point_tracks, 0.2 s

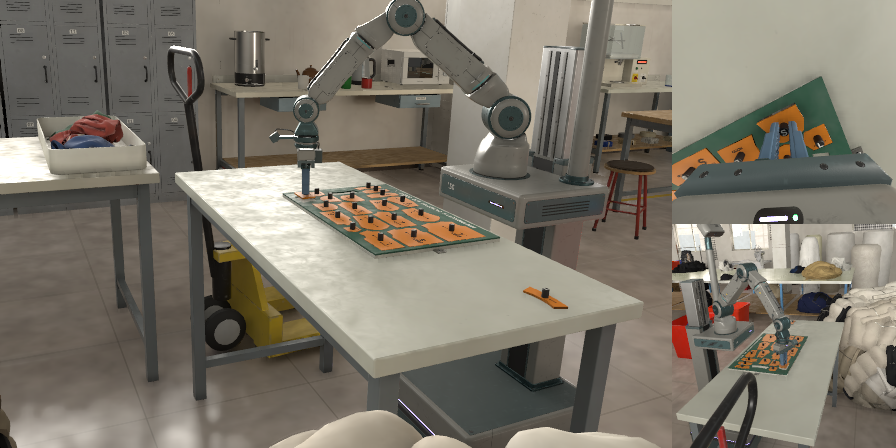R -85 -98 1878, -2 95 30, -5 -30 95, 13. Base. Camera 1329, 4 -95 -30
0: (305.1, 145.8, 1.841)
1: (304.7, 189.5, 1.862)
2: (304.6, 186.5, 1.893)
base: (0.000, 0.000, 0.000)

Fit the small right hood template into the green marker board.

0: (305.5, 146.4, 1.842)
1: (305.0, 189.5, 1.869)
2: (304.9, 187.7, 1.888)
